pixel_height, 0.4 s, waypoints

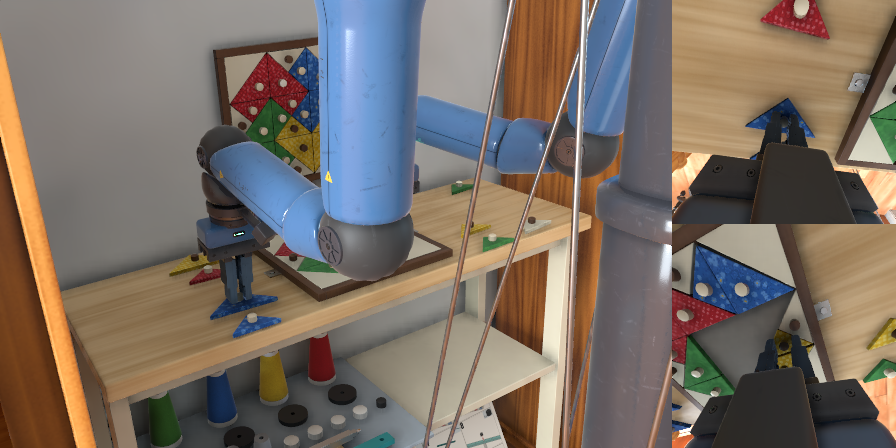R 69 460 1122, -2 100 7, 93 0 36, 23. L -176 466 920, -4 100 6, 87 1 48, 12. Base. Camera 490, -2 37 93, 100 6 0

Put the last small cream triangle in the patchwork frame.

R393215055500498500513 L240269055501497499488 B500500500
